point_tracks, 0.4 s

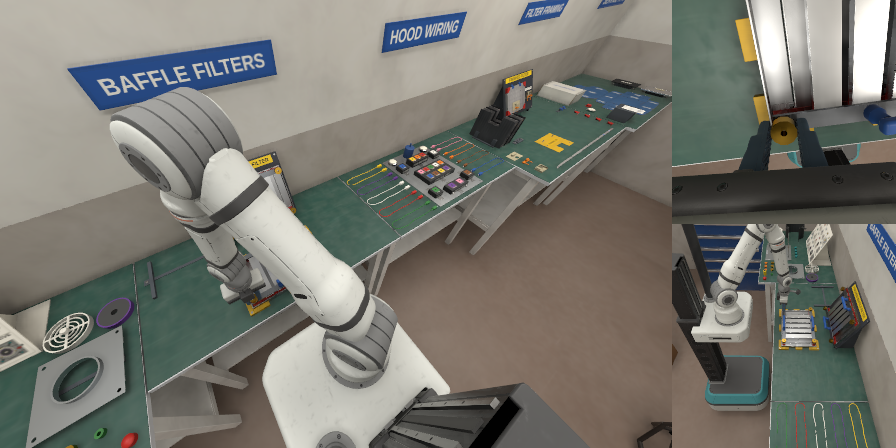R -270 242 731, 0 63 77, 86 -39 32, 26. Base. Camera 769, 0 -64 -77
0: (240.0, 281.2, 0.638)
1: (245.3, 300.7, 0.723)
2: (259.1, 293.7, 0.738)
base: (0.000, 0.000, 0.000)

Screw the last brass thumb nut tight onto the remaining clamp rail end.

0: (240.1, 281.0, 0.638)
1: (247.0, 295.0, 0.735)
2: (257.5, 299.3, 0.726)
